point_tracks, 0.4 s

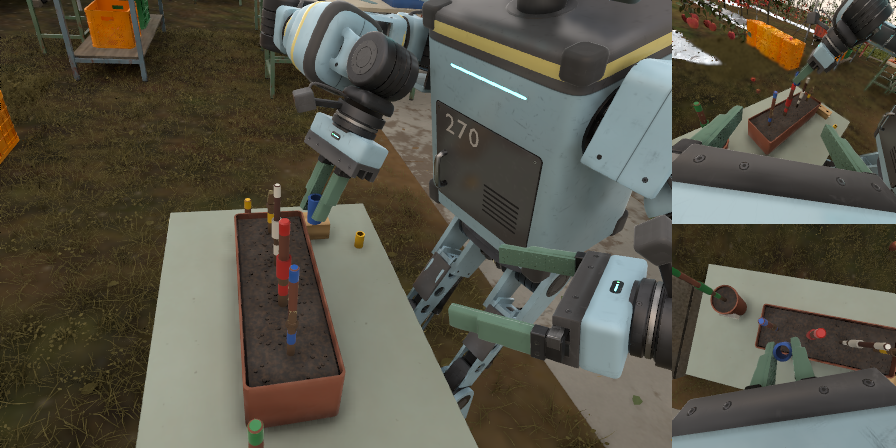R -30 -24 614, -43 85 31, -59 -52 62, 21. L 153 59 427, -75 -13 65, 63 -42 65, 110. Base. Camera 706, 9 -80 -59
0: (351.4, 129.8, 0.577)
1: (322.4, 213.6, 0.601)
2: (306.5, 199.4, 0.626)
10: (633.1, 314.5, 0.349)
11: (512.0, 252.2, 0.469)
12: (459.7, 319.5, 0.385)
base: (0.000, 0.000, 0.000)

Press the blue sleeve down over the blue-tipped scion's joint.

0: (346.9, 155.0, 0.552)
1: (313.9, 238.7, 0.580)
2: (302.6, 227.1, 0.599)
10: (632.3, 314.9, 0.350)
11: (511.6, 252.5, 0.470)
12: (459.2, 319.9, 0.385)
